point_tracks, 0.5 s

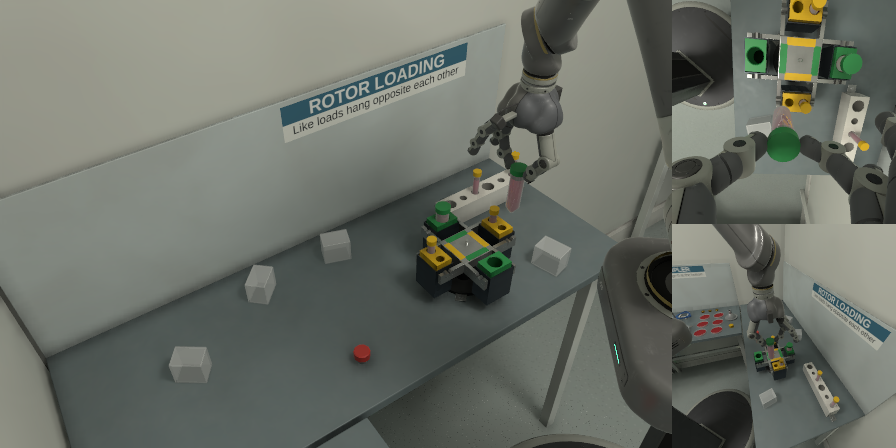R 359 -114 1152, 4 73 68, -54 -56 63, 29, tips 0 -28 175, 30 97 175, 0 24 177, -30 96 176. Base. Camera 980, -6 -76 -65
0: (530.4, 111.5, 1.070)
1: (528.1, 170.7, 1.137)
2: (509.8, 158.3, 1.167)
3: (0.000, -0.028, 0.175)
4: (0.030, 0.097, 0.175)
5: (0.000, 0.024, 0.177)
6: (-0.030, 0.096, 0.176)
base: (0.000, 0.000, 0.000)

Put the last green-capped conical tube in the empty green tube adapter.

0: (513.4, 154.9, 1.030)
1: (509.6, 211.8, 1.100)
2: (496.6, 202.2, 1.121)
3: (0.000, -0.018, 0.172)
4: (0.030, 0.094, 0.177)
5: (0.000, 0.012, 0.173)
6: (-0.030, 0.094, 0.177)
